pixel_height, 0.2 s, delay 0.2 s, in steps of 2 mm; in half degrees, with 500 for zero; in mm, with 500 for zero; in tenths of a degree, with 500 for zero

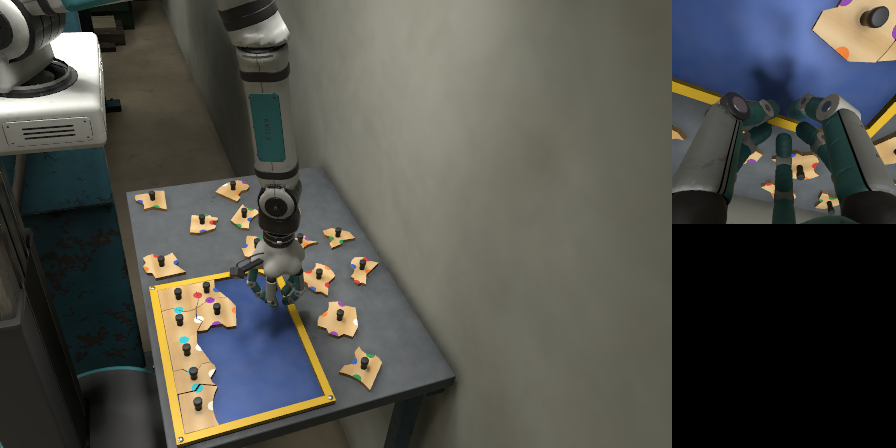R -50 836 820, 0 100 0, 18 0 98, 26, tips 0 -21 147, 20 -6 146, 12 17 146, -12 17 146, -20 -7 146. Base. Camera 1751, 5 62 79, 100 -9 0

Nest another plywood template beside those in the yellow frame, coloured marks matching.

R324296457500421500501i500500500m500500500r500501500l500500500
